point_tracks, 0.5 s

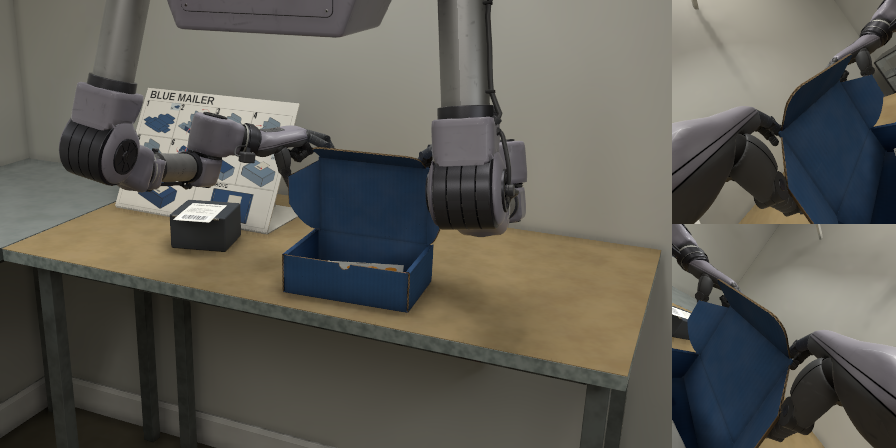R 176 -67 1549, -24 58 78, -27 -81 53, 80, tips 15 -1 124, 25 94 125, 5 94 125, -11 40 66, -27 38 59. L -40 -96 1629, 53 69 50, -72 68 -17, 80, tips 14 1 125, 25 -94 125, 5 -94 125, -11 -40 66, -27 -38 59. Base. Camera 1415, 1 -95 -32
0: (454.2, 143.0, 1.456)
1: (440.5, 208.0, 1.522)
2: (422.7, 165.1, 1.575)
3: (0.015, -0.001, 0.124)
4: (0.025, 0.094, 0.125)
5: (0.005, 0.094, 0.125)
6: (-0.011, 0.040, 0.066)
7: (-0.027, 0.038, 0.059)
10: (278.9, 126.8, 1.569)
11: (295.2, 190.5, 1.620)
12: (332.7, 155.9, 1.637)
13: (0.014, 0.001, 0.125)
14: (0.025, -0.094, 0.125)
15: (0.005, -0.094, 0.125)
16: (-0.011, -0.040, 0.066)
17: (-0.027, -0.038, 0.059)
base: (0.000, 0.000, 0.000)

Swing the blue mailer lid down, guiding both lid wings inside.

0: (436.0, 148.6, 1.442)
1: (424.2, 211.8, 1.515)
2: (406.4, 167.0, 1.563)
7: (-0.027, 0.037, 0.059)
10: (285.0, 133.7, 1.539)
11: (303.0, 196.7, 1.596)
12: (340.2, 160.2, 1.609)
13: (0.016, 0.001, 0.125)
